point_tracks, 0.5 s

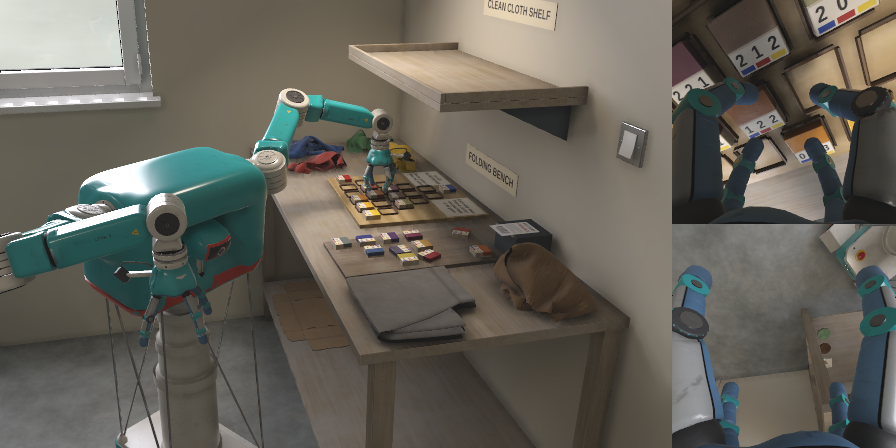R -293 185 1301, 0 92 38, 64 -29 71, 126, tips 0 -73 123, 72 0 123, 0 72 123, -72 0 123. L 140 -126 2303, 0 93 38, 52 32 -79, 56, tips 0 35 123, 35 0 123, 0 -35 123, -35 0 123. Base. Camera 1623, 1 -93 -38
0: (170.3, 264.7, 1.255)
1: (142.9, 339.8, 1.249)
2: (206.7, 308.4, 1.352)
3: (0.000, -0.073, 0.123)
4: (0.072, 0.000, 0.123)
5: (0.000, 0.072, 0.123)
6: (-0.072, 0.000, 0.123)
10: (379.0, 148.8, 2.258)
11: (384.8, 187.7, 2.273)
12: (371.5, 181.1, 2.334)
13: (0.000, 0.035, 0.123)
14: (0.035, 0.000, 0.123)
15: (0.000, -0.035, 0.123)
16: (-0.035, 0.000, 0.123)
base: (0.000, 0.000, 0.000)

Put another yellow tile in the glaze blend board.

0: (170.3, 264.8, 1.255)
1: (143.0, 339.8, 1.249)
2: (206.7, 308.4, 1.352)
10: (392.0, 158.3, 2.148)
11: (398.6, 199.4, 2.161)
12: (383.1, 191.6, 2.226)
13: (0.000, 0.037, 0.123)
14: (0.037, 0.000, 0.123)
15: (0.000, -0.038, 0.123)
16: (-0.037, 0.000, 0.124)
